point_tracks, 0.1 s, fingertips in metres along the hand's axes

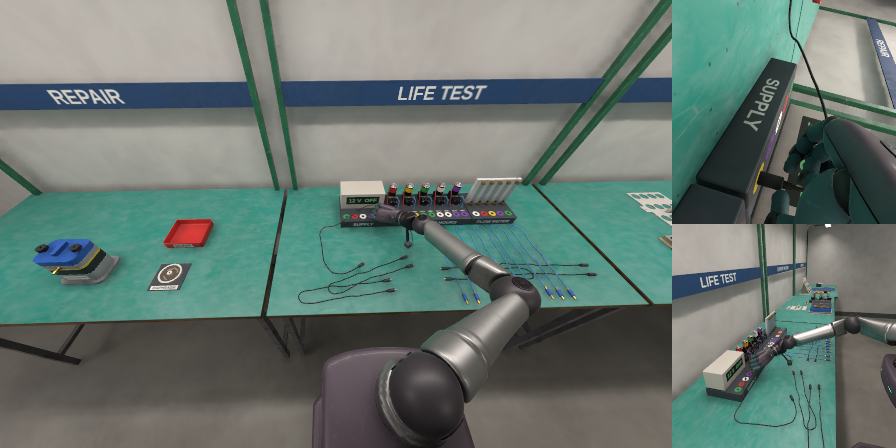R 198 -58 1021, -5 -35 94, -100 -2 -6, 9, tips 18 30 106, 18 64 108, 7 44 74, -10 40 66, -21 39 60. Base. Camera 785, 0 -67 -74
0: (385.4, 219.1, 0.909)
1: (381.6, 210.4, 1.022)
2: (375.4, 210.3, 1.020)
3 thumb: (0.018, 0.030, 0.106)
4 index: (0.018, 0.064, 0.108)
5 middle: (0.007, 0.044, 0.074)
6 ring: (-0.010, 0.040, 0.066)
7 little: (-0.021, 0.039, 0.060)
base: (0.000, 0.000, 0.000)

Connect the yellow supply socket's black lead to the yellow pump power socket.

0: (386.3, 220.5, 0.895)
1: (382.3, 211.6, 1.009)
2: (376.0, 211.4, 1.007)
3 thumb: (0.017, 0.030, 0.106)
4 index: (0.017, 0.065, 0.107)
5 middle: (0.006, 0.044, 0.074)
6 ring: (-0.010, 0.040, 0.065)
7 little: (-0.021, 0.039, 0.059)
